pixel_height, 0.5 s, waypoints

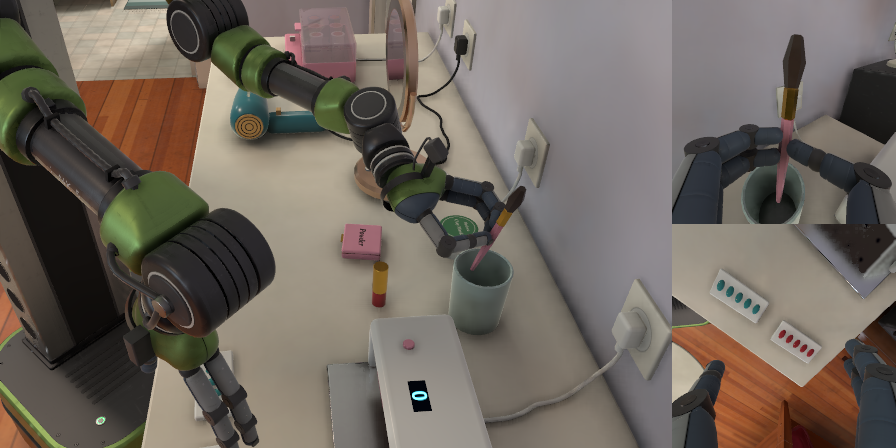R -148 539 381, 0 100 0, 76 0 -65, 126, tips 0 -75 146, 12 74 147, -12 74 147. L 200 498 591, 83 26 -49, -54 12 -84, 4, tips 0 11 129, 12 -10 130, -12 -10 130. Camera 663, 0 63 78, 100 0 0

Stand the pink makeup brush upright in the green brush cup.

R191398124500500500500 L488266113500500500496t500497499i500503499m500502499
